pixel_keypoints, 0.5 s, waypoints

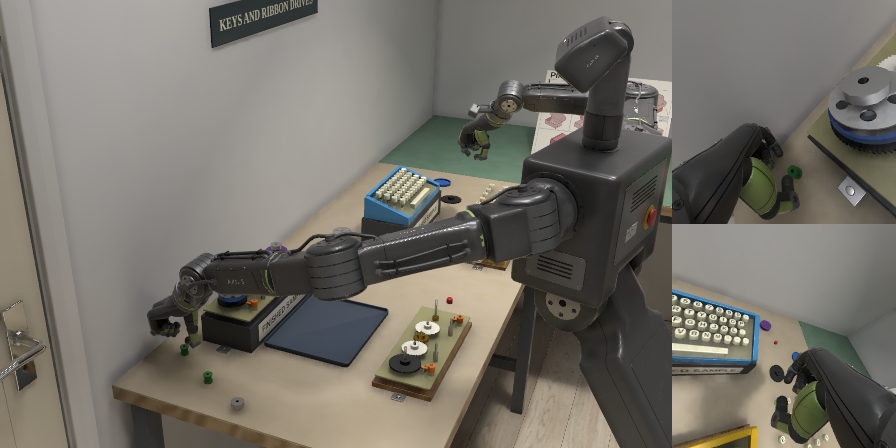R 370 -175 2061, 0 91 42, -52 -36 78, 9, tips 17 30 106, 18 65 108, 6 43 74, -10 40 66, -22 39 59. L -309 235 1517, 0 90 43, 77 27 -58, 17, tips 17 -25 106, 17 -69 108, 7 -44 74, -10 -40 66, -21 -39 60. Base. Camera 1687, 0 -91 -41

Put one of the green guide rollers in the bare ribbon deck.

R638338500639405498630399502t500500500i500500500m500500500r500501499l501500500 L341606505354689503340678505t500500500i500500500m500500500r500500499l500500500 B500500500
